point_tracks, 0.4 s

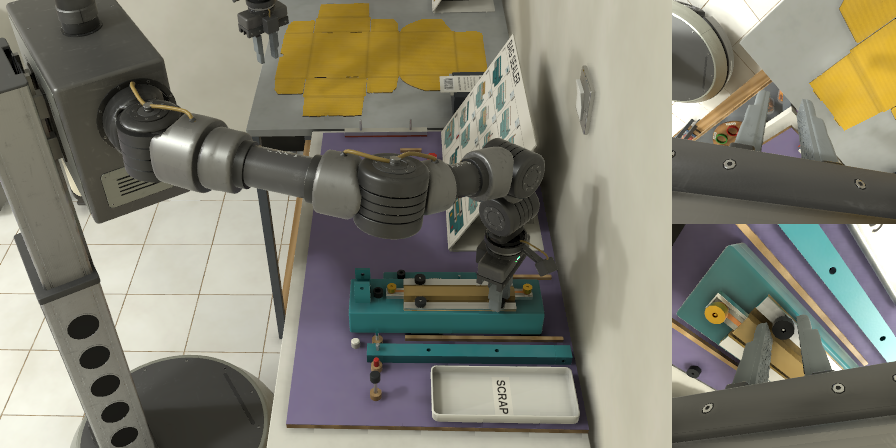R 291 131 1475, 6 75 65, -55 57 -61, 26. L -165 -408 2004, 6 76 65, 82 -41 41, 28. Base. Camera 1973, -6 -76 -65
0: (503.8, 247.2, 1.396)
1: (504.1, 288.9, 1.489)
2: (493.0, 304.9, 1.461)
10: (260.9, 8.3, 1.926)
11: (275.0, 50.9, 2.014)
12: (258.1, 57.5, 1.994)
base: (0.000, 0.000, 0.000)

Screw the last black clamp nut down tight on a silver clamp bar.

0: (504.8, 235.1, 1.388)
1: (505.3, 276.5, 1.483)
2: (494.6, 295.6, 1.449)
10: (260.9, 8.3, 1.926)
11: (275.0, 50.9, 2.014)
12: (258.0, 57.5, 1.995)
